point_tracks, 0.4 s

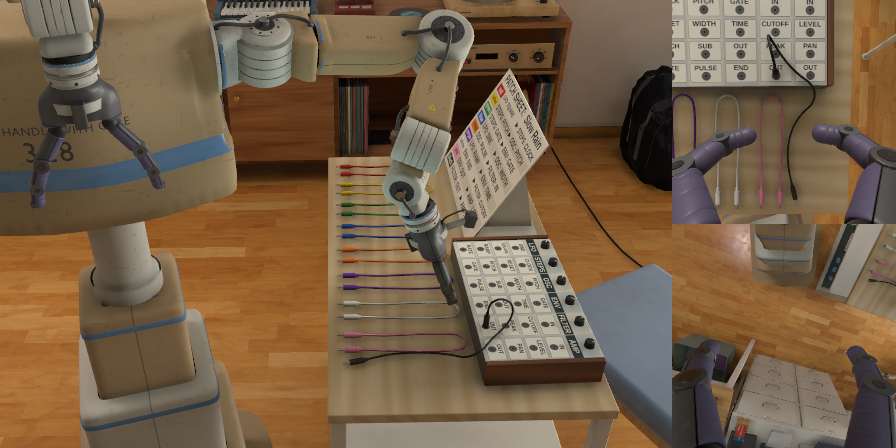R -301 -45 947, 1 82 57, 96 -17 23, 126, tips 0 -74 146, 0 74 147. L 199 112 1313, 37 78 51, 6 53 -85, 50, tips 0 34 132, 0 -33 132. Base. Camera 1732, -2 -82 -57
0: (77.9, 100.5, 0.879)
1: (37.2, 196.7, 0.930)
2: (156.0, 178.1, 0.963)
3: (0.000, -0.074, 0.146)
4: (0.000, 0.074, 0.147)
10: (427.2, 234.0, 1.252)
11: (451.7, 298.8, 1.283)
12: (444.3, 274.8, 1.343)
13: (0.000, 0.034, 0.132)
14: (0.000, -0.033, 0.132)
base: (0.000, 0.000, 0.000)

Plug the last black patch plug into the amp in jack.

0: (78.2, 100.3, 0.879)
1: (37.5, 196.6, 0.930)
2: (156.3, 178.1, 0.963)
10: (408.9, 242.9, 1.251)
11: (405.6, 308.2, 1.294)
12: (399.4, 292.1, 1.333)
13: (0.000, 0.022, 0.130)
14: (0.000, -0.021, 0.131)
